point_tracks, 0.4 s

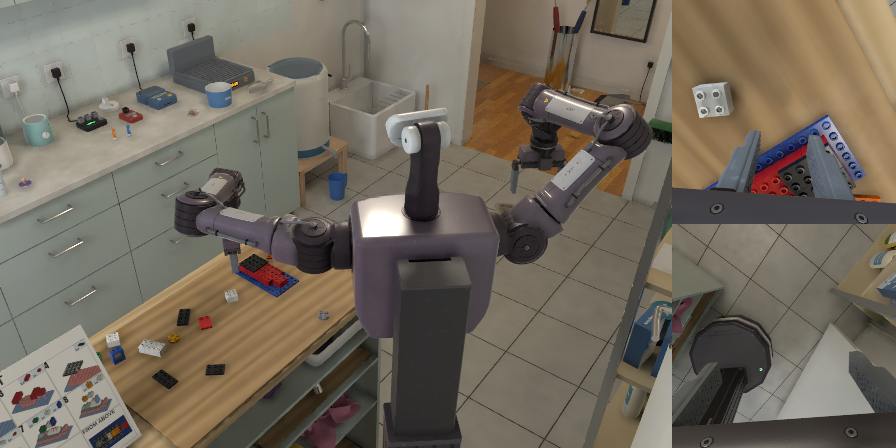R 542 -99 1783, 2 83 56, 100 -4 3, 110. L -301 117 1948, 2 82 57, -18 -56 81, 40. Base. Camera 1270, -2 -83 -56
0: (541.5, 147.0, 1.715)
1: (510.8, 187.4, 1.780)
2: (558.1, 185.4, 1.785)
10: (229.0, 229.5, 1.880)
11: (233.0, 256.5, 1.972)
12: (234.2, 268.7, 1.924)
base: (0.000, 0.000, 0.000)

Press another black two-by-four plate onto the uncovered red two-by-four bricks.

0: (541.6, 147.1, 1.715)
1: (510.9, 187.4, 1.781)
2: (558.2, 185.4, 1.785)
10: (212.2, 240.6, 1.842)
11: (222.4, 267.9, 1.932)
12: (212.7, 280.2, 1.886)
